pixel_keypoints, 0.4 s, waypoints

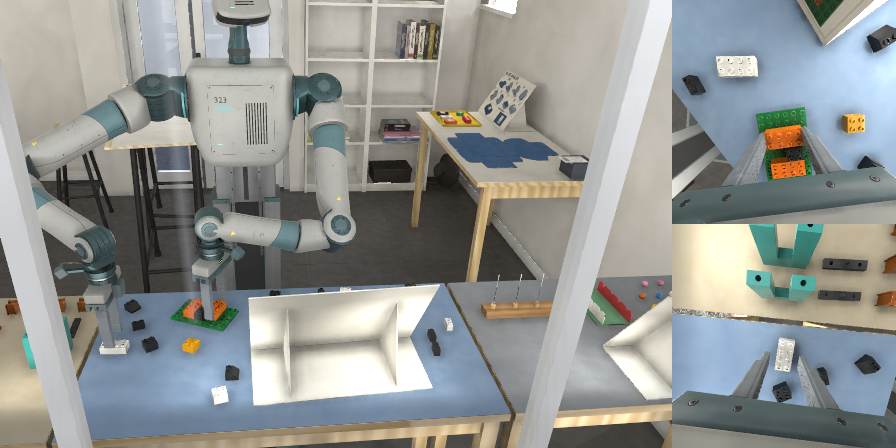R -554 276 1375, -3 89 46, -6 -46 89, 52. L -328 228 1511, -3 89 45, -29 42 -86, 63. Base. Camera 934, 3 -89 -45

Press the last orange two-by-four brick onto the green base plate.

L376569503372636506385615500 B500500500
